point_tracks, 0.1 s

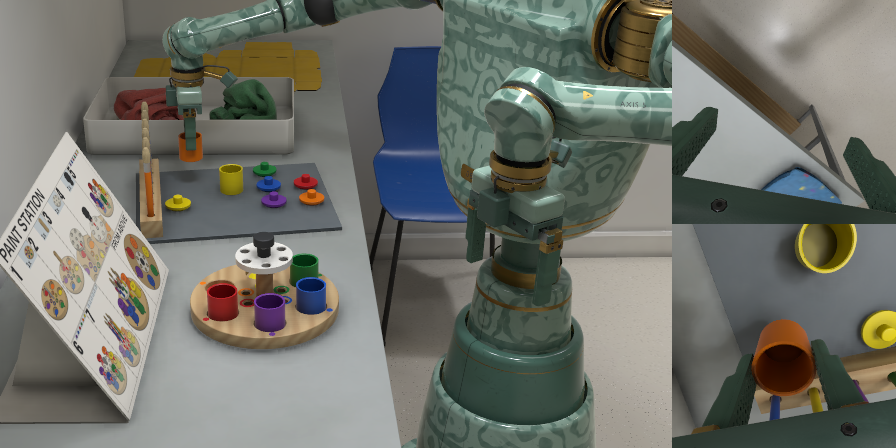R -301 -175 1985, -3 90 44, 18 44 -88, 47. L 207 58 1164, -2 90 45, 54 39 -75, 110. Base. Camera 843, 1 -89 -45
0: (187.2, 82.4, 1.932)
1: (188.4, 132.6, 2.015)
2: (190.0, 144.3, 1.956)
10: (517.0, 180.6, 1.110)
11: (543.9, 295.2, 1.115)
12: (471.7, 249.4, 1.212)
base: (0.000, 0.000, 0.000)

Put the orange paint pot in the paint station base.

0: (188.5, 75.1, 1.880)
1: (190.0, 127.5, 1.960)
2: (191.6, 138.3, 1.905)
10: (517.0, 181.0, 1.110)
11: (543.9, 295.6, 1.115)
12: (471.7, 249.8, 1.212)
